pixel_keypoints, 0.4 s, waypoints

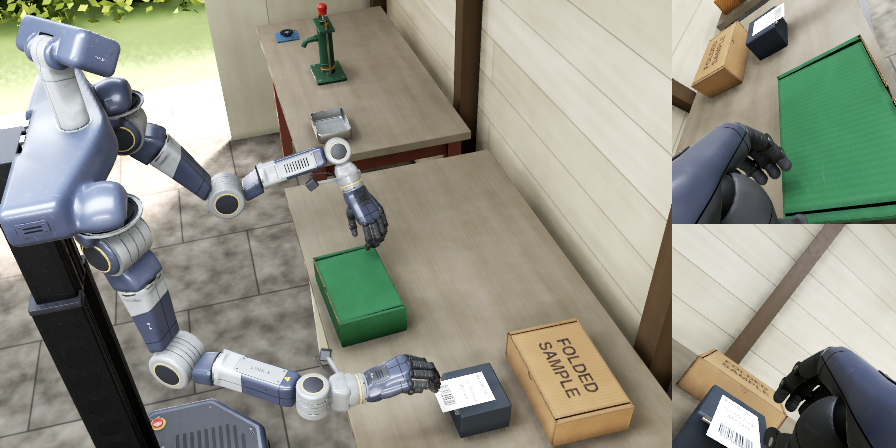R 179 319 1455, 76 38 52, 60 -71 -36, 24, tips 15 27 124, 21 67 125, 4 66 125, -13 67 122, -27 69 109. L 67 38 1850, 4 74 67, -59 -52 62, 45, tips 15 -17 124, 21 -77 126, 4 -77 126, -12 -77 122, -27 -80 109. Base. Camera 1314, -8 -78 -62

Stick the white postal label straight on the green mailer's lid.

R541748540585768531594749531t500500500r500500500l500500500 L524467500516509501533531499t500500500i500500500m500500500r500500500l500500500 B500500500
